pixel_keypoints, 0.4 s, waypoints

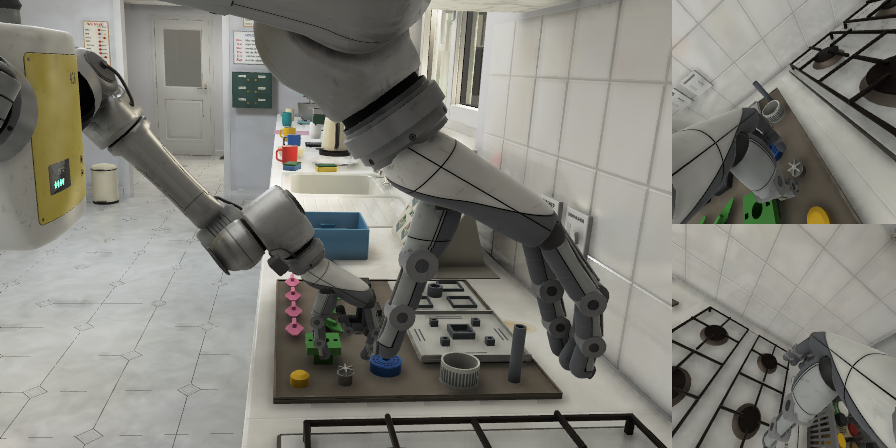R 97 79 410, -3 97 25, 100 4 -4, 104, tips 9 -10 133, 25 112 135, 6 113 135, -11 113 131. L 14 193 909, -3 97 25, -100 -1 -9, 28, tips 14 -20 134, 16 -82 135, 7 -47 80, -11 -44 71. Base. Camera 479, 3 -97 -25

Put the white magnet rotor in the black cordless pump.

R658413497549664497729677500m500500500 L511585503496697503521696502t501492500i500507500m500500500r500500501 B500500500
